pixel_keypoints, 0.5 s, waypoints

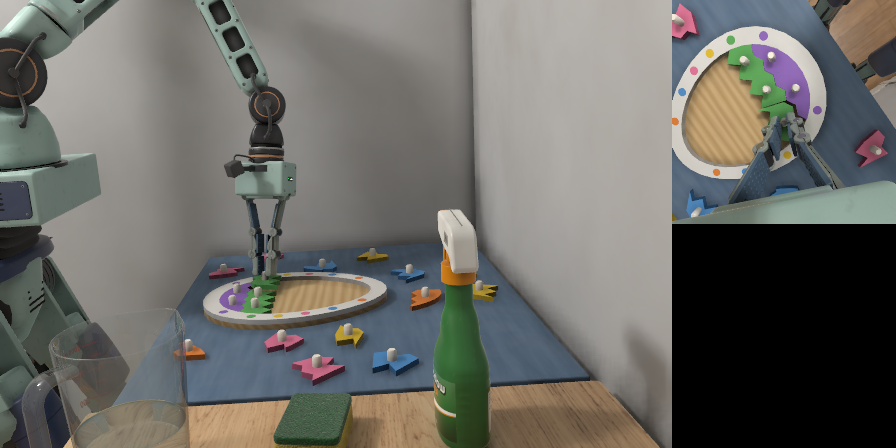R -128 72 1209, -2 100 1, -93 -2 37, 11. Base. Camera 373, -6 -98 -21

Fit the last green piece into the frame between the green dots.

R426467501430568504421567501 B500500500
